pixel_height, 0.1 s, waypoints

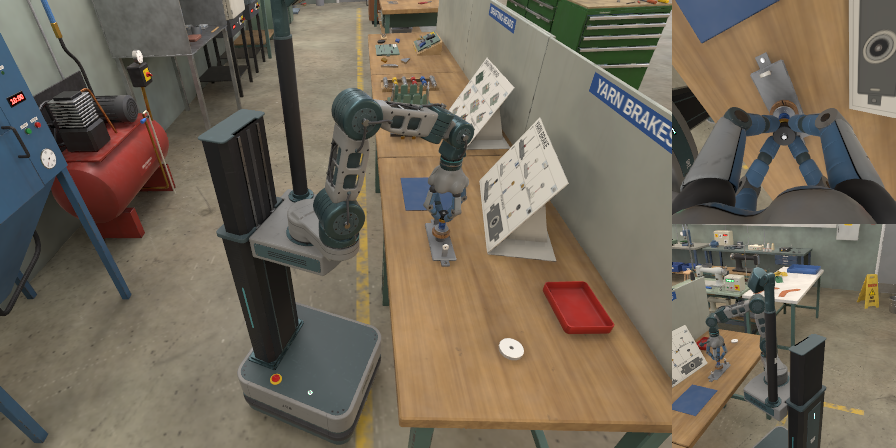R 289 713 970, 0 100 0, 34 0 -94, 23, tips 0 -21 156, 21 0 157, 0 21 157, -21 0 157. Base. Camera 827, -3 61 79, 100 4 0

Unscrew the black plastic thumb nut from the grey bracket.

R443211115500420500486t500513493i475500486m500476487r522500488 B500500500
